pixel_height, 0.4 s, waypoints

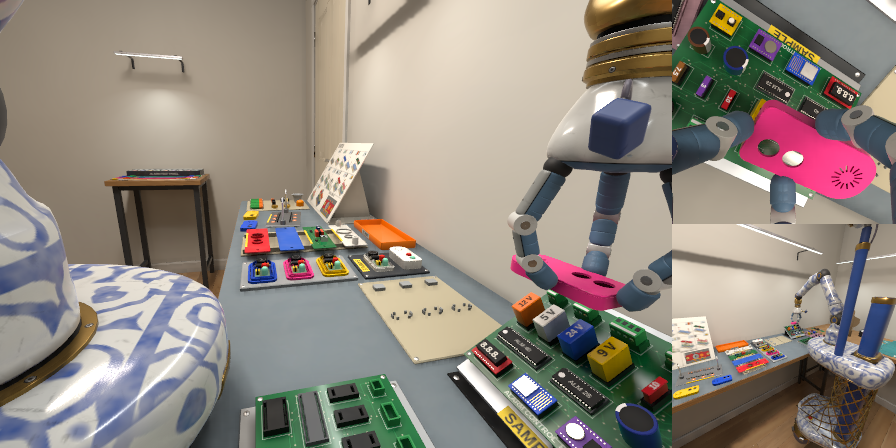R 214 104 234, 2 100 0, -28 1 96, 46, tips 0 -30 145, 27 15 146, -28 15 146. Base. Camera 265, 0 26 97, 100 -2 0

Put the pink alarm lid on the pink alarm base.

R457240161501501501485t500503499i487497496m512498496 B500500500
